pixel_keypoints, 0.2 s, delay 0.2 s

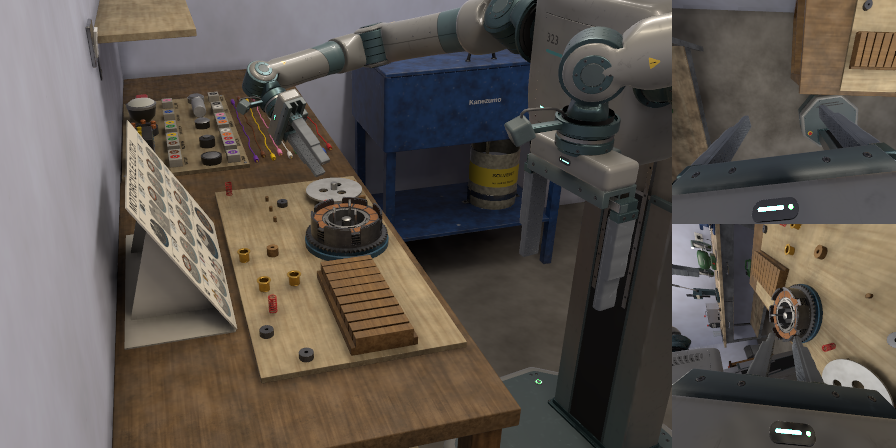R -34 -128 1559, 54 77 -33, -26 53 81, 33. L 284 58 896, 2 89 46, -41 -42 81, 128. Base. Camera 1552, -2 -89 -46

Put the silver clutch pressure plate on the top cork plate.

R468333507491402524483412528 L739437500689529500768612500 B500500500
